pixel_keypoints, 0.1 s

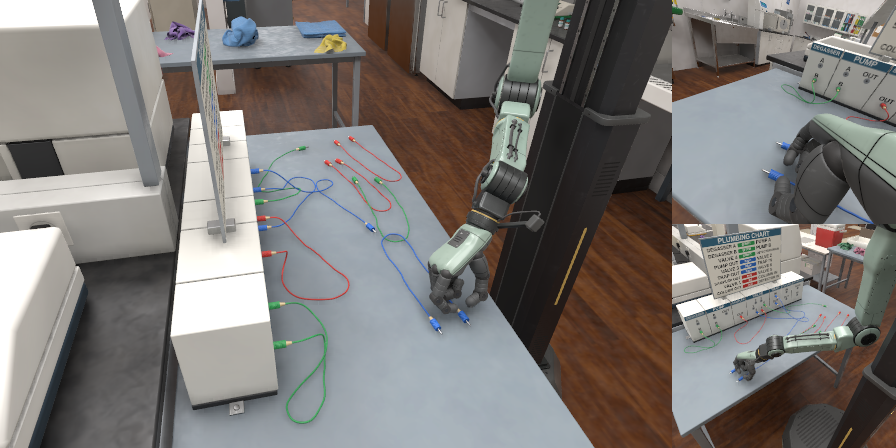R 247 169 903, 13 95 28, -94 21 -27, 8, tips 22 37 128, 24 77 130, 8 52 90, -13 49 80. Base. Camera 680, 0 -81 -58

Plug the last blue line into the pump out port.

R620553509631634507616641505t501499500i500500500m500500500r500500500
